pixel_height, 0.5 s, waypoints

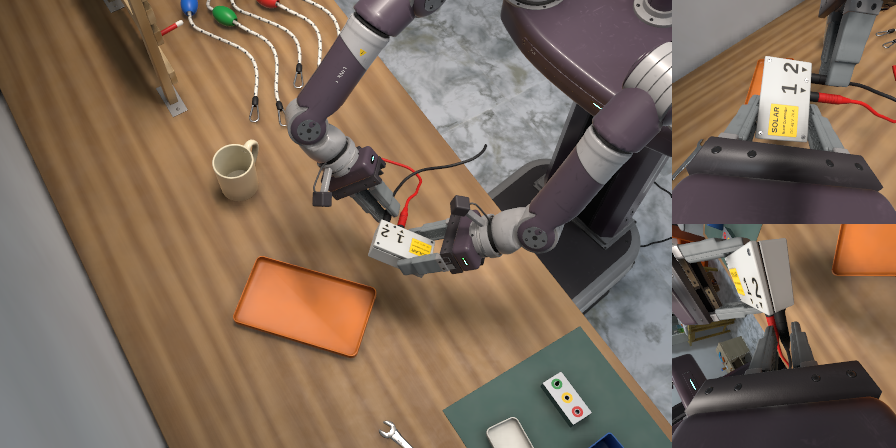R 36 1177 644, 56 76 -31, -80 60 2, 22. L 78 1176 564, -84 53 9, 28 29 92, 64. Camera 1350, -4 88 46, 100 4 0

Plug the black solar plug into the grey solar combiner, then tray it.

R382206179500500500499 L411250174500500500490
